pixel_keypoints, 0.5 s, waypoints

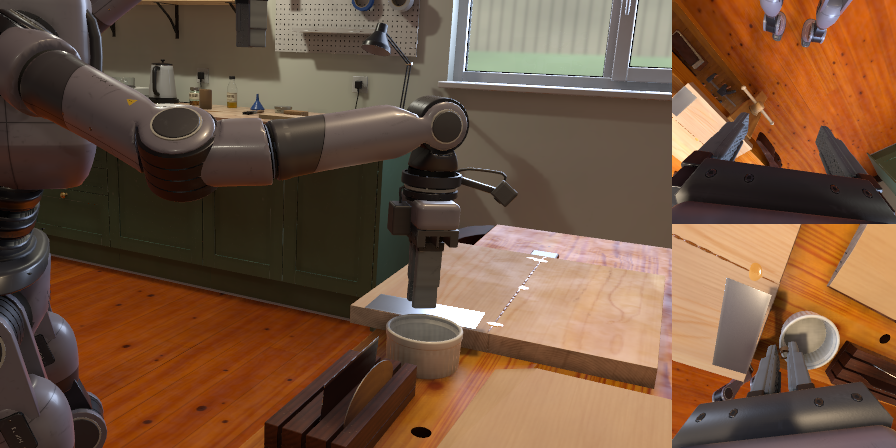R 105 87 831, -5 97 23, 13 24 -96, 15. L -148 -319 1178, -4 97 24, -33 -24 91, 94. Camera 352, 4 -97 -24

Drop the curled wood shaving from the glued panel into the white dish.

R596475462589616461586629465 L415128500
